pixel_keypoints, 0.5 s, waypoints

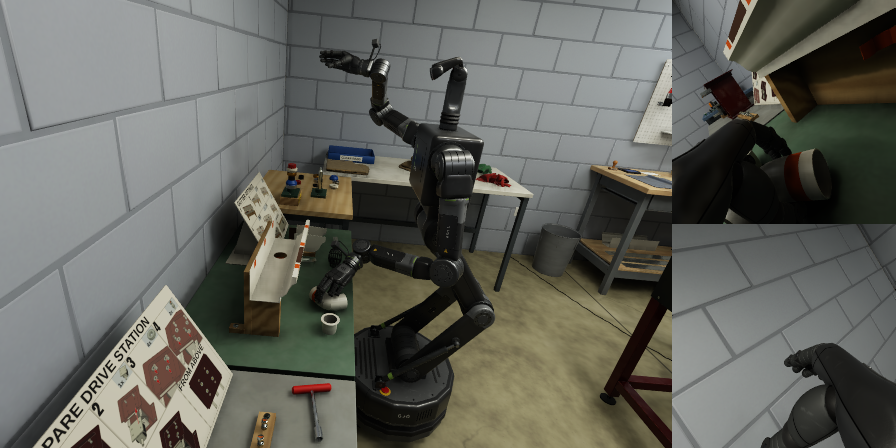R -38 -662 1486, -96 17 -23, -28 -70 66, 96, tips 15 -12 123, 21 106 124, 4 106 125, -13 107 122, -28 104 102. L -44 253 1263, -45 89 7, 40 13 91, 54, tips 15 -10 125, 24 -77 125, 7 -81 125, -10 -41 66, -22 -39 60. Base. Camera 772, 9 -91 -40

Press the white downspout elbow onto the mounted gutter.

R518251500494263500486246500 L502560499490605492483607506t501475496i499513498m499514498r500500495l502500495
